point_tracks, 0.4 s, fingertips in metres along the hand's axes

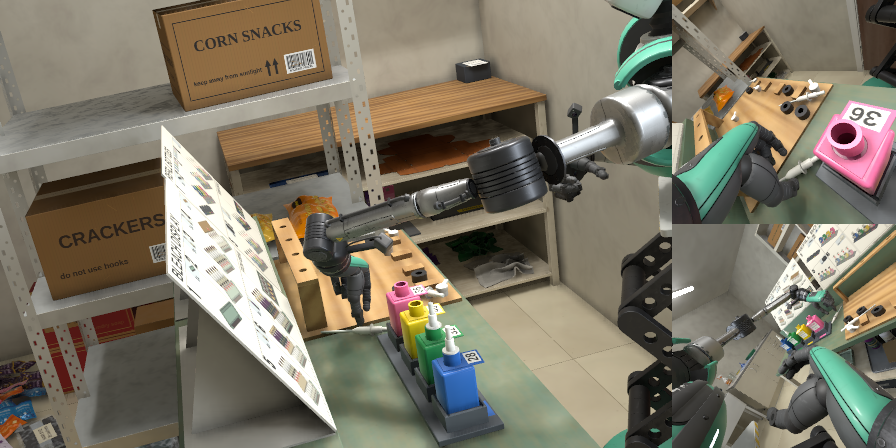R 480 -85 1515, 28 30 -91, -94 26 -20, 51, tips 15 14 124, 24 80 126, 6 80 125, -10 40 66, -21 39 60. L 49 160 1453, 18 92 34, -25 38 -89, 23, tips 15 -21 124, 15 -73 126, 6 -44 74, -10 -41 66, -22 -39 59. Base. Camera 707, -17 -92 -34
0: (552.7, 163.8, 1.624)
1: (602.1, 173.9, 1.522)
2: (569.4, 183.1, 1.508)
3 thumb: (0.015, 0.014, 0.124)
4 index: (0.024, 0.080, 0.126)
5 middle: (0.006, 0.080, 0.125)
6 ring: (-0.010, 0.040, 0.066)
7 little: (-0.021, 0.039, 0.060)
10: (350.2, 250.9, 1.412)
11: (359.2, 315.9, 1.434)
12: (364.3, 304.8, 1.472)
13 thumb: (0.015, -0.021, 0.124)
14 index: (0.015, -0.073, 0.126)
15 middle: (0.006, -0.044, 0.074)
16 ring: (-0.010, -0.041, 0.066)
17 little: (-0.022, -0.039, 0.059)
base: (0.000, 0.000, 0.000)

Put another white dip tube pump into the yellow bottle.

0: (552.6, 163.9, 1.624)
1: (601.9, 174.0, 1.522)
2: (569.3, 183.1, 1.508)
3 thumb: (0.015, 0.013, 0.124)
5 middle: (0.006, 0.079, 0.125)
10: (352.2, 264.9, 1.421)
11: (361.4, 328.4, 1.446)
12: (365.6, 318.9, 1.478)
13 thumb: (0.015, -0.025, 0.124)
14 index: (0.015, -0.068, 0.126)
15 middle: (0.007, -0.044, 0.074)
17 little: (-0.021, -0.039, 0.059)
